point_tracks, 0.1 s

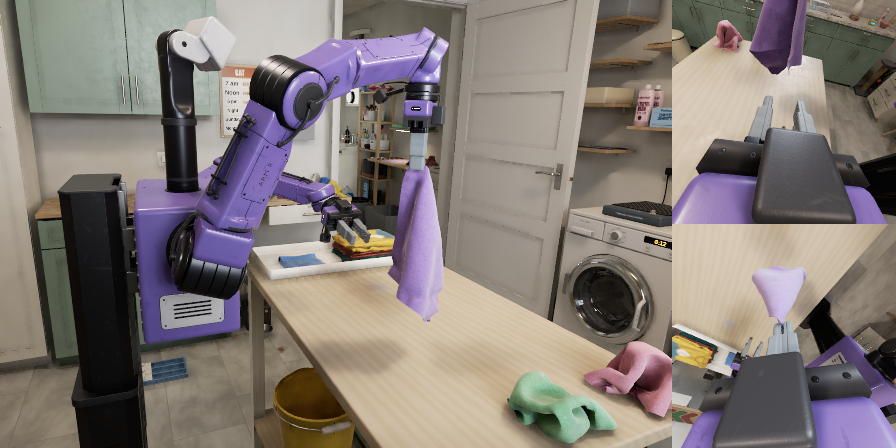R 163 -121 927, -2 97 24, -36 22 -91, 2. L 57 33 1157, 45 52 -73, -88 10 -47, 32. Base. Camera 1357, 2 -97 -24
0: (420.3, 101.2, 0.897)
1: (417.3, 162.4, 0.937)
2: (415.2, 163.5, 0.917)
10: (336.2, 212.2, 1.245)
11: (348.9, 237.2, 1.145)
12: (366.6, 234.9, 1.170)
base: (0.000, 0.000, 0.000)

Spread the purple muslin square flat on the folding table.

0: (420.3, 101.1, 0.897)
1: (417.2, 162.4, 0.936)
2: (415.3, 163.4, 0.917)
